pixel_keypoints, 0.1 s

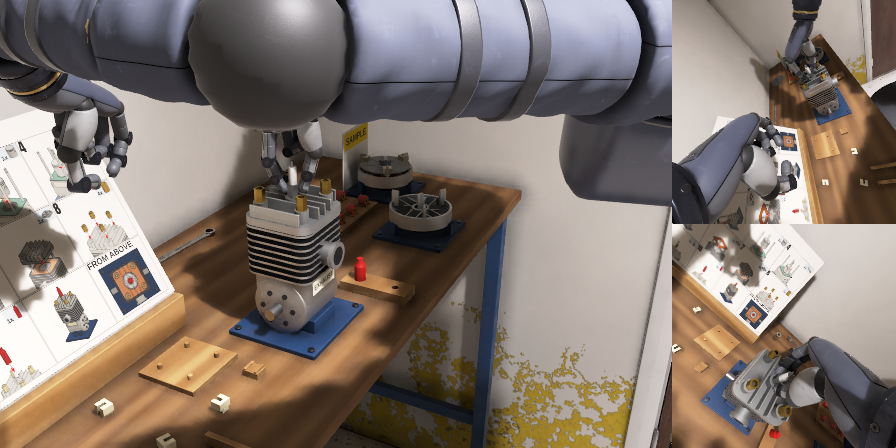R -56 -55 982, 2 91 41, -94 -12 32, 8, tips 14 35 124, 23 60 125, 6 57 125, -10 43 56, -22 42 51. L -244 -40 773, 1 91 42, -23 41 -88, 12, tips 17 -28 106, 17 -67 108, 7 -43 74, -10 -40 66, -22 -39 59. Base. Camera 1380, -1 -91 -42

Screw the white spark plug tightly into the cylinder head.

R451307496460443496451436501t504515496i499494498m500495498r500500500l500500500 L250274500258453497276434502t500500500i500499499m500500500r500500500l500500500 B500500500
